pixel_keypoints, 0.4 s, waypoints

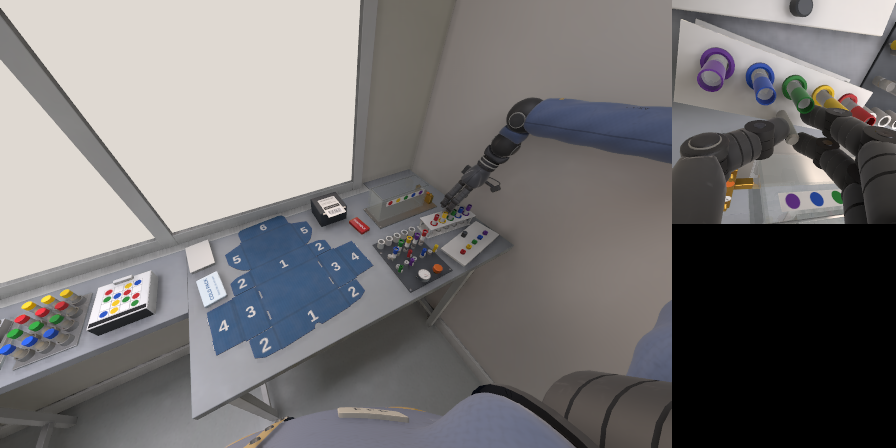R 451 -75 882, -32 67 67, -74 27 -62, 6, tips 0 -6 174, 15 25 178, -15 19 177. Base. Camera 668, -1 -71 -71

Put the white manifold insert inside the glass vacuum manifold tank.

R638425478616462476614463484t500524484i500500500m500474489 B500500500
